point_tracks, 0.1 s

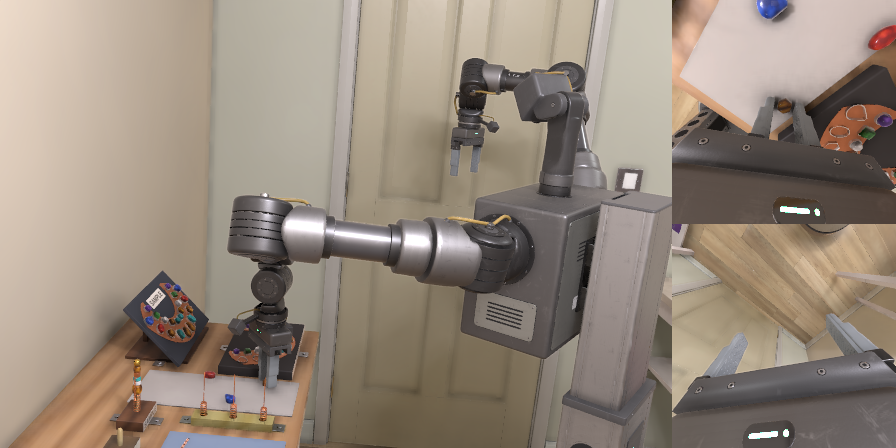R 367 -155 1971, -7 97 23, -62 14 -77, 110. L -142 318 1429, -7 97 23, -50 -23 84, 27. Base. Camera 670, 7 -97 -23
0: (468.2, 126.7, 1.943)
1: (473.9, 167.0, 2.021)
2: (452.3, 170.7, 1.920)
10: (269.3, 322.5, 1.401)
11: (262.0, 372.0, 1.449)
12: (271.4, 381.6, 1.409)
base: (0.000, 0.000, 0.000)

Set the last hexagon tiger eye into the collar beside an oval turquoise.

0: (468.3, 126.7, 1.942)
1: (474.0, 167.0, 2.021)
2: (452.3, 170.7, 1.920)
10: (269.3, 322.1, 1.401)
11: (264.7, 374.3, 1.437)
12: (268.7, 378.4, 1.420)
